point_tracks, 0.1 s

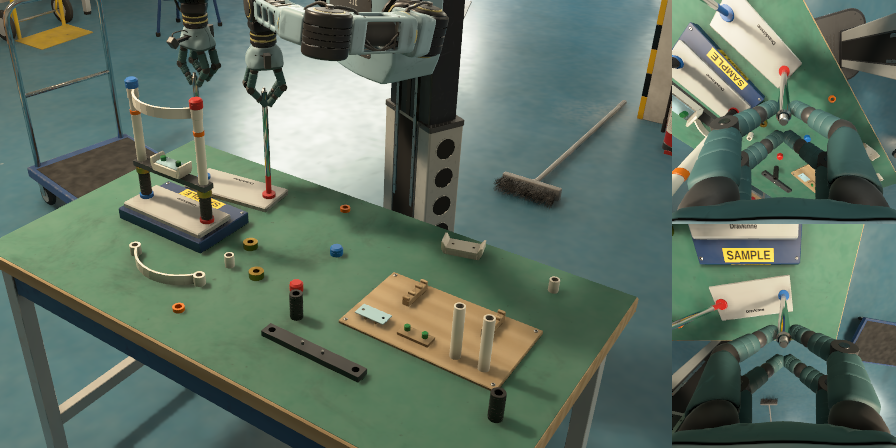R -333 -358 2034, 0 85 52, -82 -31 49, 9, tips 18 -12 130, 19 12 130, -19 5 128, -19 -6 128. L -163 -291 1925, 0 85 52, 97 -13 22, 9, tips 19 12 130, 19 -13 131, -19 -7 128, -19 6 128. Base. Camera 1787, 0 -85 -52
0: (195.3, 29.8, 1.971)
1: (203.7, 78.6, 2.027)
2: (195.1, 76.1, 2.041)
3: (0.018, -0.012, 0.130)
4: (0.019, 0.012, 0.130)
5: (-0.019, 0.005, 0.128)
6: (-0.019, -0.006, 0.128)
10: (262.8, 48.5, 1.862)
11: (271.0, 97.6, 1.928)
12: (258.9, 98.8, 1.922)
13: (0.019, 0.012, 0.130)
14: (0.019, -0.013, 0.131)
15: (-0.019, -0.007, 0.128)
16: (-0.019, 0.006, 0.128)
base: (0.000, 0.000, 0.000)

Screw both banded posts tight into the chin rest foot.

0: (196.7, 30.2, 1.967)
1: (202.8, 79.0, 2.023)
2: (198.8, 76.6, 2.037)
3: (0.018, -0.005, 0.127)
4: (0.019, 0.000, 0.125)
5: (-0.019, -0.001, 0.125)
6: (-0.019, 0.000, 0.125)
10: (259.3, 48.8, 1.862)
11: (265.7, 98.7, 1.923)
12: (257.4, 98.1, 1.926)
13: (0.018, 0.005, 0.127)
14: (0.019, 0.000, 0.126)
15: (-0.019, -0.001, 0.126)
16: (-0.019, -0.001, 0.125)
